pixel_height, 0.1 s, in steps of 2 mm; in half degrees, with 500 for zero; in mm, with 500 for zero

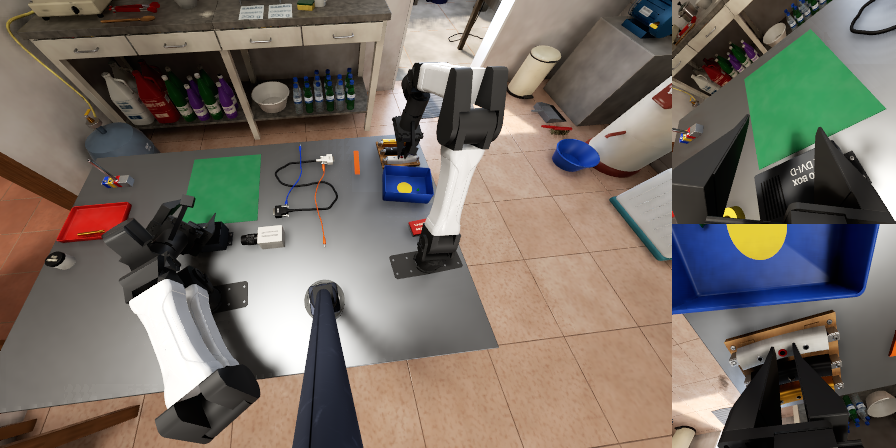R 229 585 571, -3 100 3, -100 -3 -4, 20. L -364 516 317, -10 50 86, 73 62 -28, 75. Camera 1476, 0 89 46, 100 0 0

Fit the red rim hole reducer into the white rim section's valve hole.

R401154446502500500518 L198207480
